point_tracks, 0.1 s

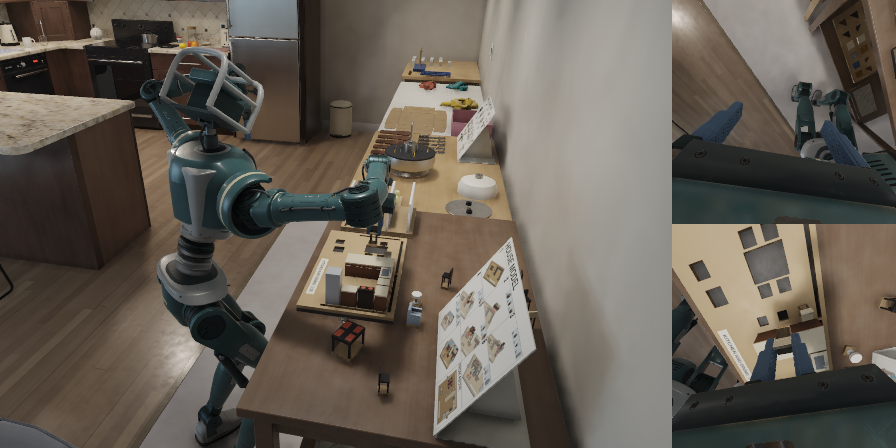R 116 20 1512, -2 89 45, 97 13 -22, 21. L -345 -333 1806, -1 89 46, 55 39 -74, 110. Base. Camera 855, 1 -89 -46
0: (375.4, 193.1, 1.458)
1: (366.5, 228.6, 1.516)
2: (379.9, 230.4, 1.507)
10: (237.3, 98.0, 1.751)
11: (247.4, 135.8, 1.758)
12: (232.7, 126.8, 1.854)
base: (0.000, 0.000, 0.000)

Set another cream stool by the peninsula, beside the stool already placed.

0: (373.4, 202.5, 1.476)
1: (365.6, 237.5, 1.533)
2: (377.1, 238.8, 1.527)
10: (237.4, 97.9, 1.751)
11: (247.4, 135.8, 1.758)
12: (232.8, 126.7, 1.854)
